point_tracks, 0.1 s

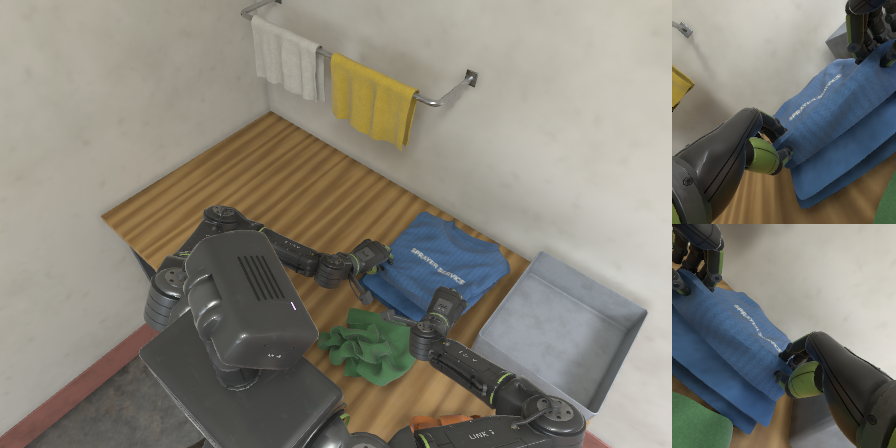R 272 212 1168, 27 32 91, 42 -89 19, 2, tips 20 43 122, 25 61 126, 3 59 126, -13 54 122, -28 54 109. L 125 117 1255, 28 34 90, -72 69 -4, 3, tips 18 -45 121, 23 -63 126, 4 -62 126, -13 -55 122, -28 -57 109. Base. Camera 1924, 0 -65 -76
0: (438.7, 298.1, 1.059)
1: (440.3, 310.3, 1.166)
2: (443.6, 302.4, 1.170)
3: (0.020, 0.043, 0.122)
4: (0.025, 0.061, 0.126)
5: (0.003, 0.059, 0.126)
6: (-0.013, 0.054, 0.122)
7: (-0.028, 0.054, 0.109)
10: (371.5, 253.1, 1.148)
11: (377.6, 268.6, 1.255)
12: (383.6, 262.7, 1.256)
13: (0.018, -0.045, 0.121)
14: (0.023, -0.063, 0.126)
15: (0.004, -0.062, 0.126)
16: (-0.013, -0.055, 0.122)
17: (-0.028, -0.057, 0.109)
base: (0.000, 0.000, 0.000)

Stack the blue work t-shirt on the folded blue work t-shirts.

0: (434.4, 305.1, 1.060)
1: (439.5, 312.3, 1.169)
2: (442.5, 304.9, 1.171)
3: (0.020, 0.073, 0.106)
4: (0.020, 0.039, 0.117)
5: (0.004, 0.047, 0.121)
6: (-0.012, 0.053, 0.121)
7: (-0.027, 0.055, 0.109)
10: (367.3, 259.2, 1.148)
11: (377.0, 270.0, 1.257)
12: (382.1, 264.8, 1.256)
13: (0.019, -0.070, 0.107)
14: (0.020, -0.042, 0.117)
15: (0.005, -0.049, 0.120)
